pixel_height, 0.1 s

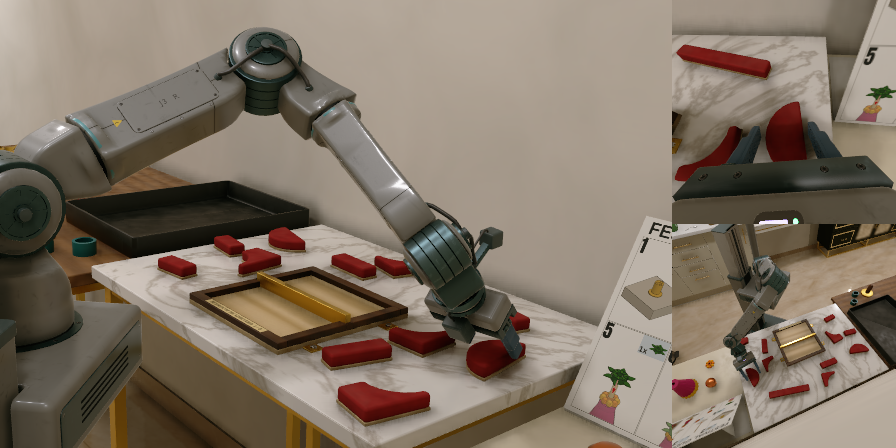R 240 480 1136, 45 73 51, 75 -1 -66, 67. Base. Camera 515, 1 27 96, 100 -4 0

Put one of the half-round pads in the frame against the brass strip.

R490341034500500500485 B500500500
